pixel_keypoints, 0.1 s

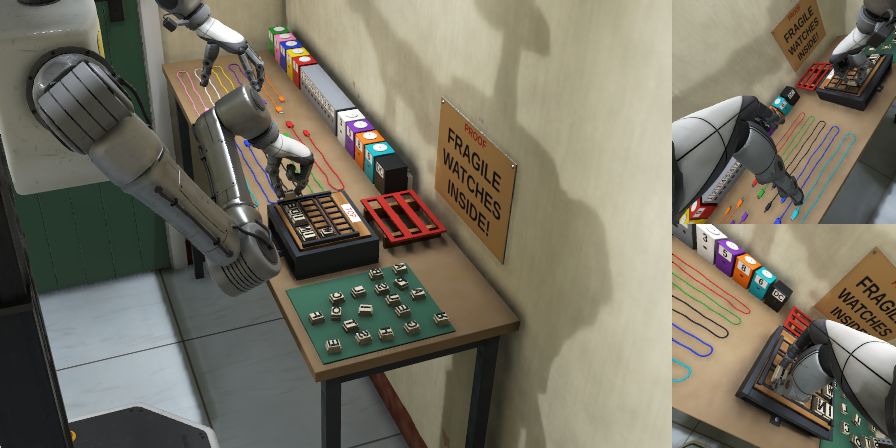R -98 -71 1802, -7 84 54, 94 -13 32, 10, tips 15 32 134, 17 68 135, 7 48 68, -11 46 60. L -237 -314 1924, 0 83 55, -100 -5 7, 104, tips 9 10 133, 25 -112 135, 6 -113 135, -11 -113 131. Base. Camera 1048, 0 -83 -56

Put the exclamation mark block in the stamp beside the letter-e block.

R455377503448453504458452502t501509497i501492498m500500500r500500500 L390214500 B500500500
